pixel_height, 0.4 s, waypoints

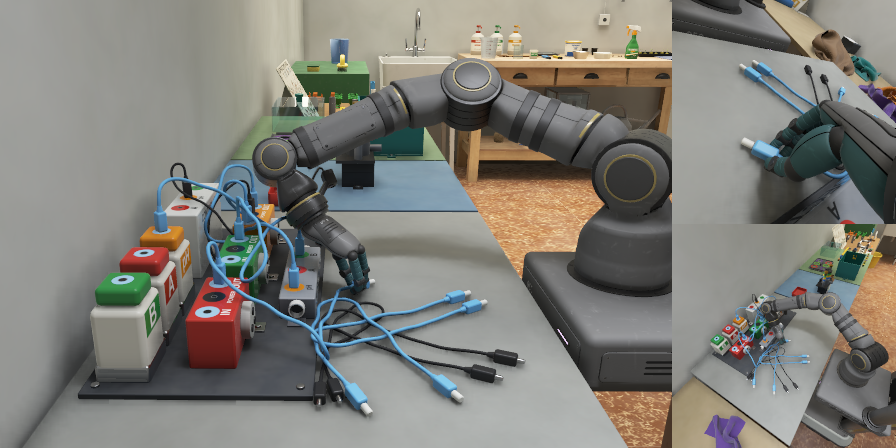R 30 399 869, 25 95 19, 60 0 -80, 7, tips 13 26 105, 18 47 106, 3 45 105. Base. Camera 415, 0 33 94, 100 0 0

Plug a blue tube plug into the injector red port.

R352257057517505517493t502516495i499488495m501496498
